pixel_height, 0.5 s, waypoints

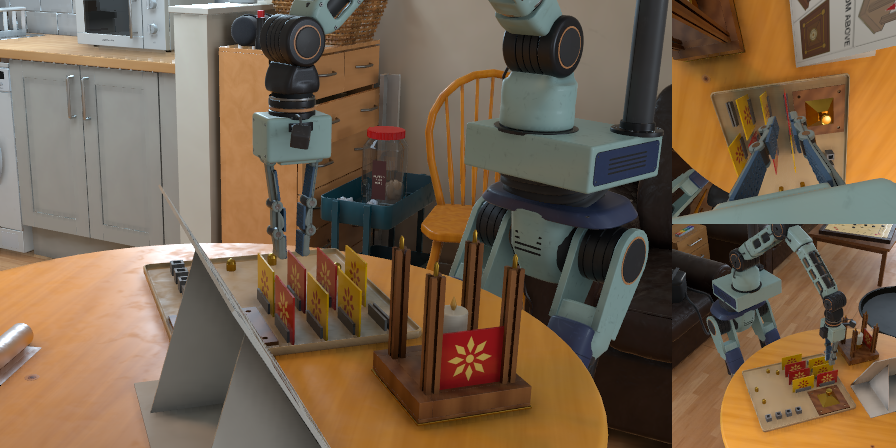R -55 385 1193, 0 100 0, -90 0 -44, 22. Base. Camera 535, 1 29 96, 100 -2 0

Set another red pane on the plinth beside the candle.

R284277091500515501500 B500500500
